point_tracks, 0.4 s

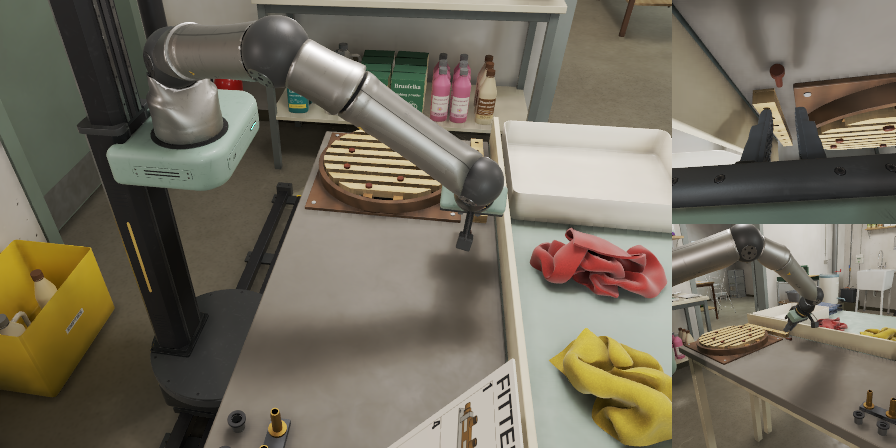R 261 -29 1062, 18 17 97, -97 -12 20, 21. Base. Camera 703, -2 -78 -62
0: (472.8, 194.8, 0.946)
1: (479.4, 209.5, 1.058)
2: (457.8, 207.1, 1.066)
base: (0.000, 0.000, 0.000)

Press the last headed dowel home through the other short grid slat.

0: (472.3, 209.9, 0.952)
1: (479.5, 222.1, 1.064)
2: (458.1, 219.4, 1.073)
